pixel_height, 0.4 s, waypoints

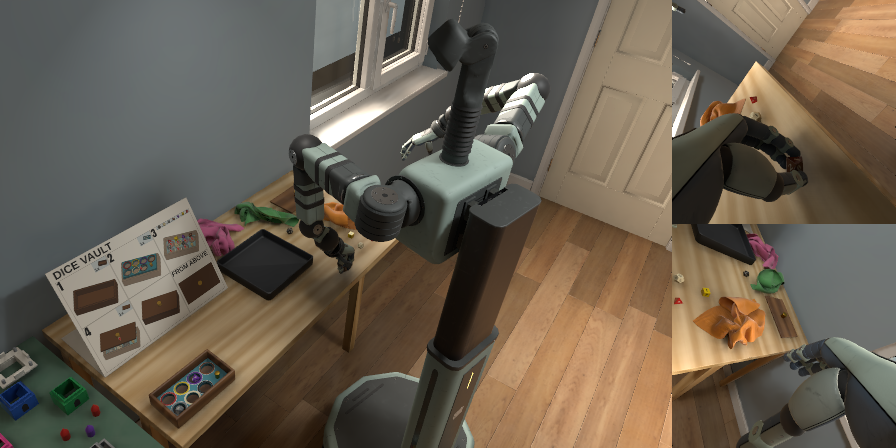R 362 982 1644, -2 100 -1, -100 -2 8, 81, tips 13 -10 103, 18 89 104, 3 90 105, -11 90 102. L 114 1171 1266, -1 100 0, -58 0 -82, 12, tips 12 -27 105, 20 -51 106, 5 -51 105, -8 -34 50. Base. Camera 1194, 5 62 79, 100 -8 0

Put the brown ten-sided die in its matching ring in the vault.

R417158212 L343266029500500500488t500493498i499504499m501503499r500500500 B500500500
